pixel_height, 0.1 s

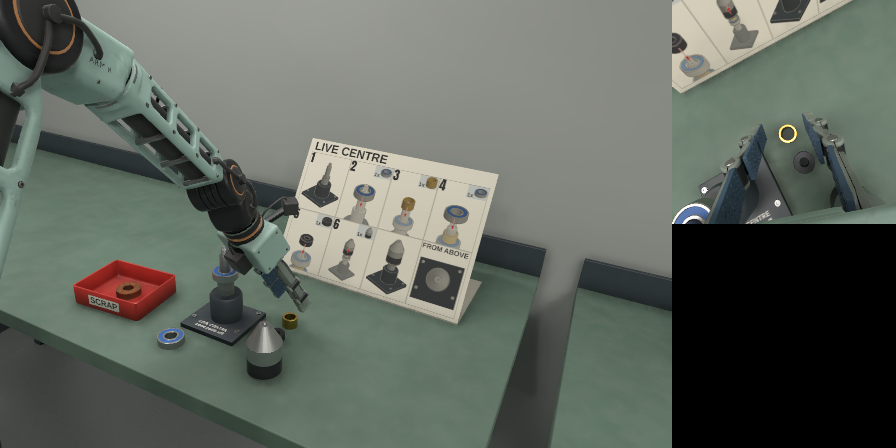R -58 510 827, 36 86 37, 73 -1 -68, 53. Base. Camera 582, 2 41 91, 100 -5 0

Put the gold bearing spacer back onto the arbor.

R288295067500500500494 B500500500
